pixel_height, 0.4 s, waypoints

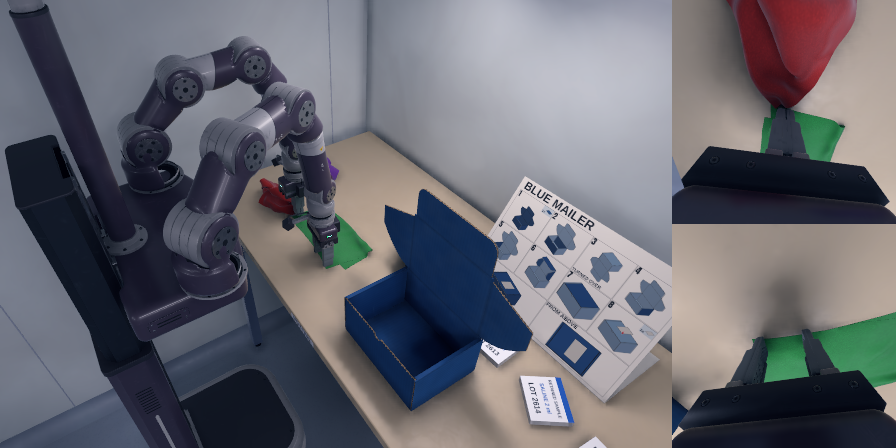R -59 937 952, -1 100 0, -42 0 91, 50. L -137 926 1135, -2 100 0, 85 2 52, 0. Base. Camera 951, -2 66 75, 100 3 0

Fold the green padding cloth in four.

R322254011500500500494 L298209025500500500505 B500500500
